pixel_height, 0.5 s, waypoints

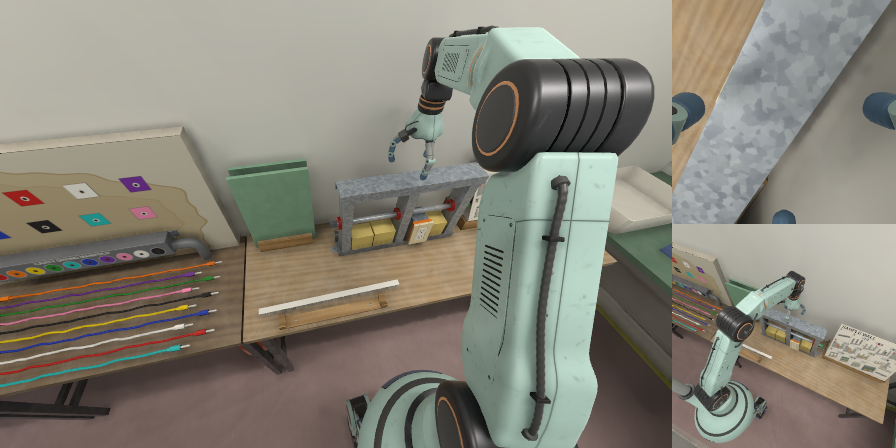R 225 410 576, 0 100 0, -21 0 98, 108, tips 0 -62 147, 54 31 146, -54 31 146. Base. Head -12 50. Camera 759, 0 77 64, 100 0 0

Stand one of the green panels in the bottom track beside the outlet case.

R414157363500500500501t500500500i500500500m500500500 B500500500
